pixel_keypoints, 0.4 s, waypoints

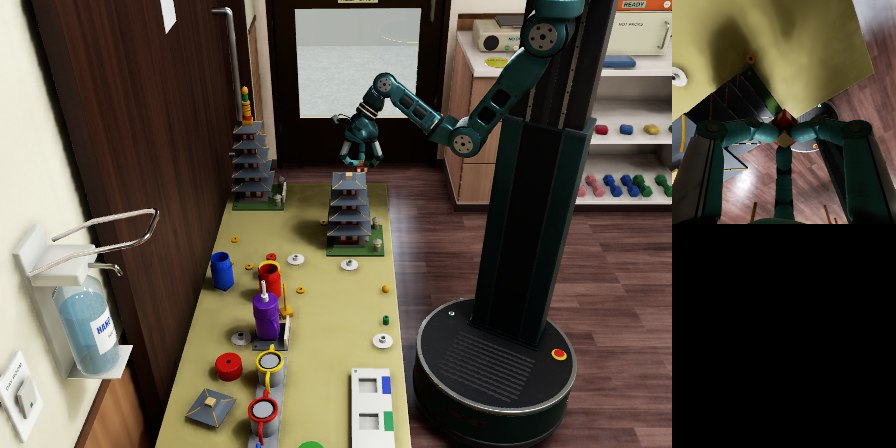R 73 -170 1805, 1 82 58, 90 -25 35, 17, tips 0 -16 136, 15 9 136, -15 9 136. Base. Camera 1808, -1 -82 -57

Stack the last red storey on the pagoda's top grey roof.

R519328448514390451522388447t500516488i478487480m522488480 B500500500
